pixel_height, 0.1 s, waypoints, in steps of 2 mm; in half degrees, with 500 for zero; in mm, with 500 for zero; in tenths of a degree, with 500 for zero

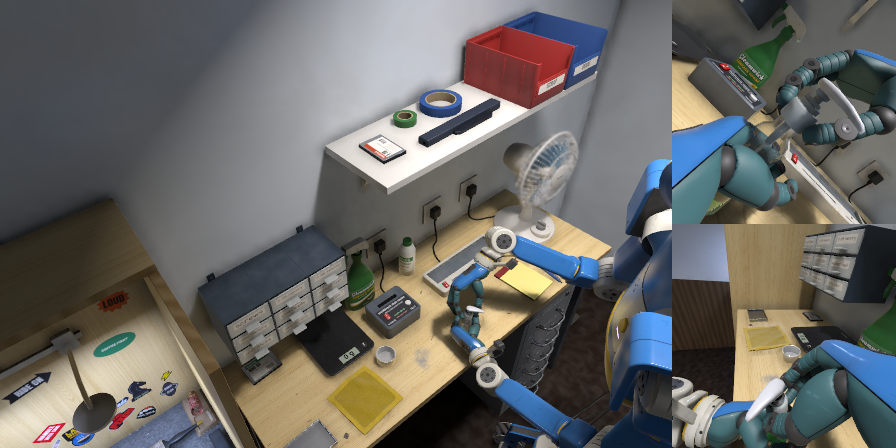R 272 1098 831, 3 83 -56, -100 0 -5, 21, tips 15 29 124, 21 65 125, 4 65 124. L 295 1164 884, 42 3 91, 91 -8 -42, 0, tips 13 -42 122, 19 -35 76, 5 -33 74. Base. Camera 1975, -6 66 75, 100 9 0

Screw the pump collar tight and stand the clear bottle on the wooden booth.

R467313437501500499486t503521493i499484495m500494498 L469311405500500500500t500492498i500501494m501499496
